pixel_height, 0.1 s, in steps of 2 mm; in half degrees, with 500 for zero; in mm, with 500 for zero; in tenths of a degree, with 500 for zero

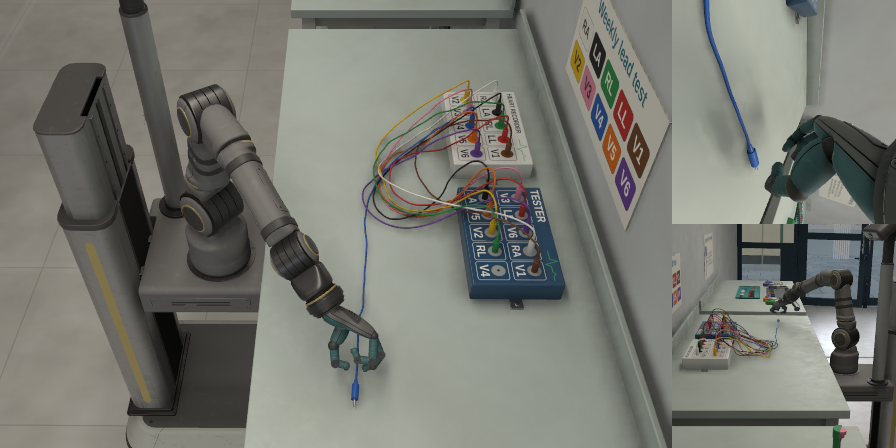R 25 1019 643, -5 75 -65, 100 0 -8, 10, tips 15 23 90, 15 55 92, 5 37 63. Base. Camera 1917, -1 72 69, 100 1 0

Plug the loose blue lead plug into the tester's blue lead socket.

R354374447500500500499t500500500i500500500m500500500 B500500500
